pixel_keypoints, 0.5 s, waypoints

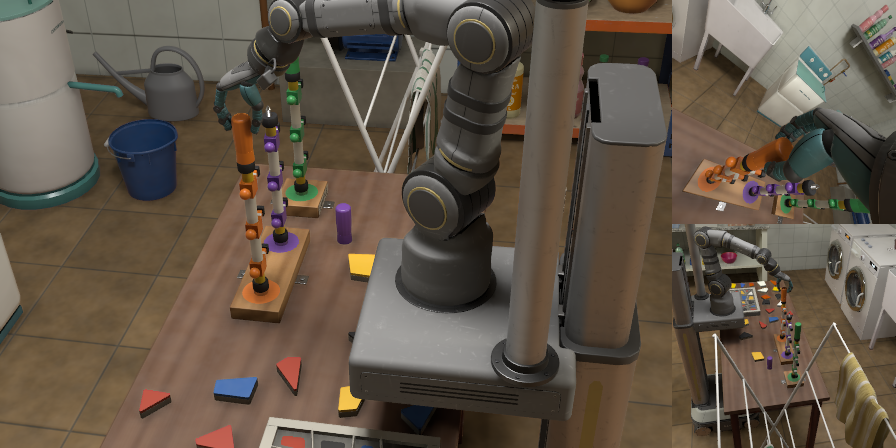R -146 -155 1439, 5 81 58, -89 -23 40, 31, tips 13 17 104, 20 61 105, 6 61 105. Base. Camera 1069, -4 -81 -58

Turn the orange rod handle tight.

R397243500421341517390358485t500500500i500500500m500500500 B500500500
